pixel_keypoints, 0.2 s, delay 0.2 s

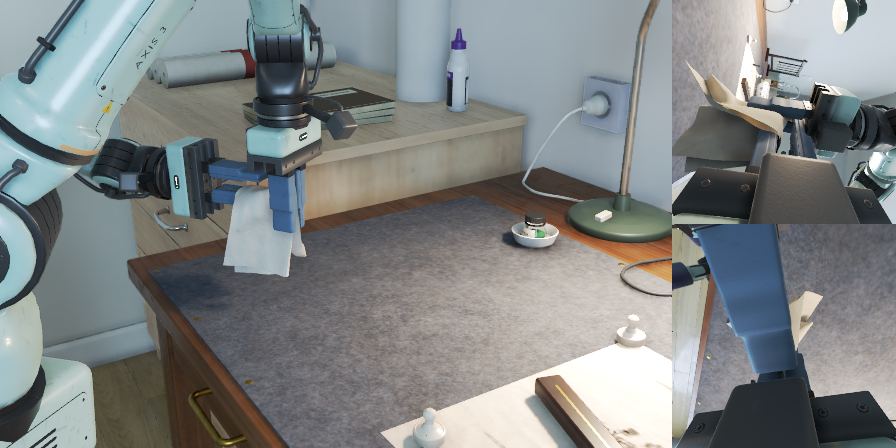R -58 -6 960, 2 93 37, 46 -34 82, 9. L -97 -47 965, 88 14 -45, -4 -93 -36, 20. Camera 464, -3 -93 -37

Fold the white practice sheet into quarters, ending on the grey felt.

R453349497453496499463486495 L313420525383415528386463530
